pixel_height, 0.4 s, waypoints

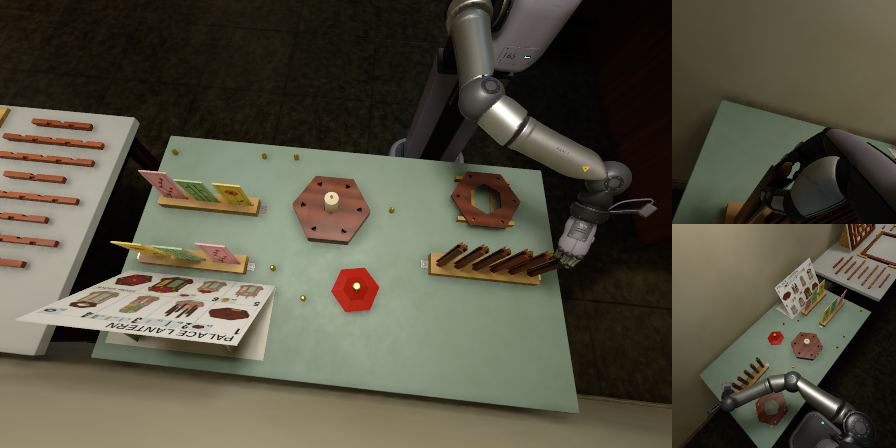R 551 685 176, 30 93 -22, -60 0 -80, 9, tips 13 24 104, 13 54 105, 5 36 60, -8 34 54. Base. Camera 865, 1 93 36, 100 -1 0

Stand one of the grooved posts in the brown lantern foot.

R590251244500500500491t501511497i501489497m500500497r500500497
